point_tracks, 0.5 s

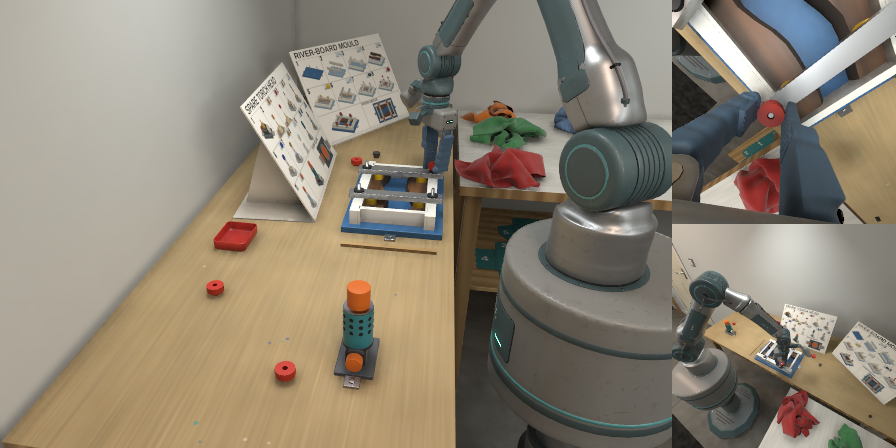R 233 -147 1362, 1 88 48, -42 -43 80, 30. Base. Camera 598, 0 -88 -48
0: (433.7, 115.7, 1.305)
1: (435.6, 166.6, 1.342)
2: (424.2, 159.6, 1.382)
base: (0.000, 0.000, 0.000)

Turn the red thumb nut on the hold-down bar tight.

0: (436.0, 115.7, 1.305)
1: (433.3, 164.7, 1.354)
2: (430.7, 161.6, 1.371)
